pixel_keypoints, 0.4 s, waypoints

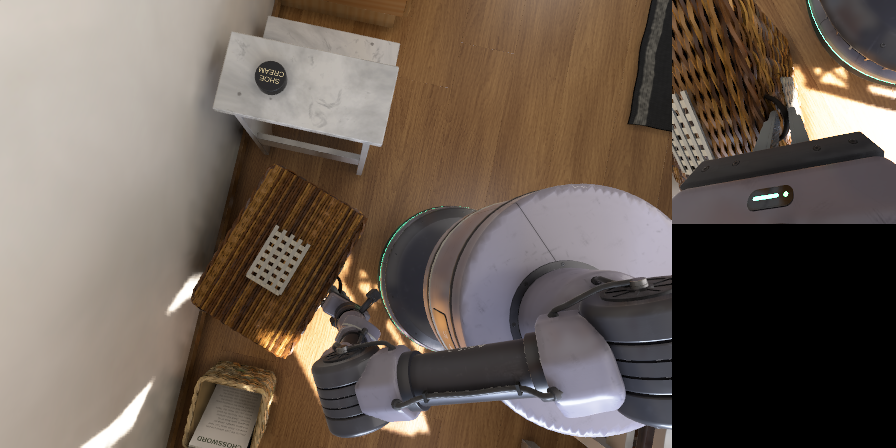R 4 187 1136, -16 -19 97, 83 51 24, 17. Camera 1441, -1 -7 -100

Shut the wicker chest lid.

R512642445497608450511619452
